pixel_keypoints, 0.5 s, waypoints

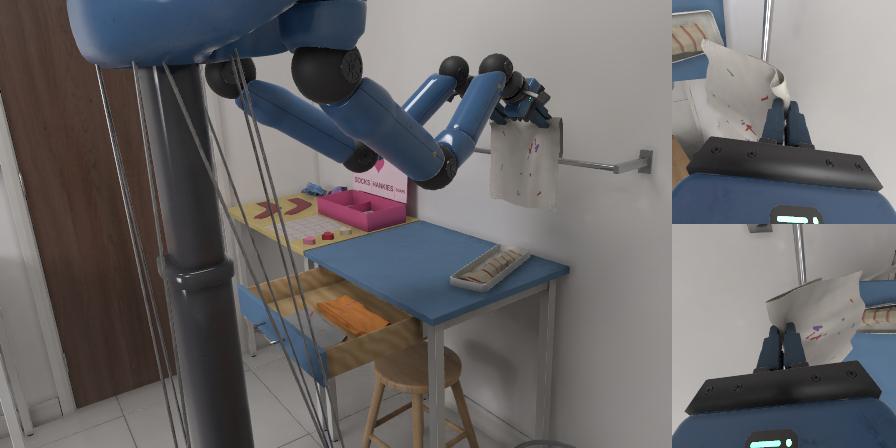R 530 -263 1394, 72 42 56, -47 88 -7, 9. L 458 -292 1509, 72 42 56, 47 -88 6, 10. Base. Camera 1431, -7 -96 -29

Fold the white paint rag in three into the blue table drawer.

R681306500707340500703351500 L639305500665336500661346500 B473617498
